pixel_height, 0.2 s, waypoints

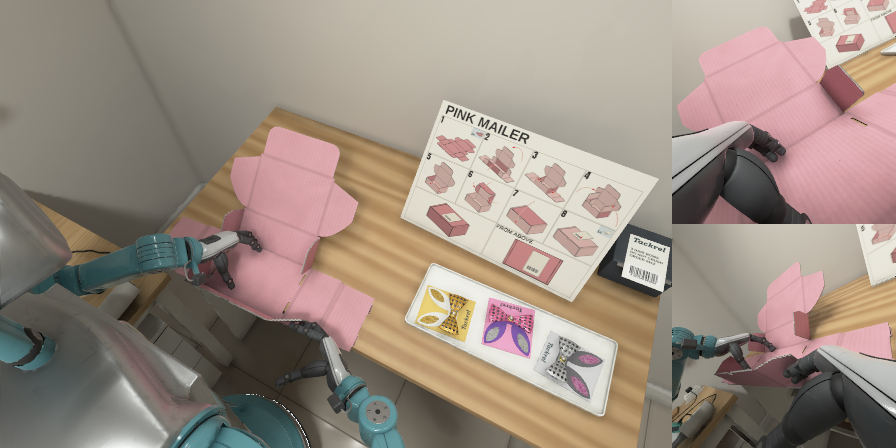R -143 830 241, -95 26 16, 19 10 98, 96, tips 15 -12 123, 21 103 125, 4 106 125. L -266 855 455, 29 95 -11, -48 5 -88, 92, tips 15 7 124, 21 -99 125, 4 -101 125. Base. Camera 873, -5 83 55, 100 6 0

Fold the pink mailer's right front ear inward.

R286335048500493500500t500501501i500503499m501501501 L244267005500500500485t495486502m500505502 B500500500
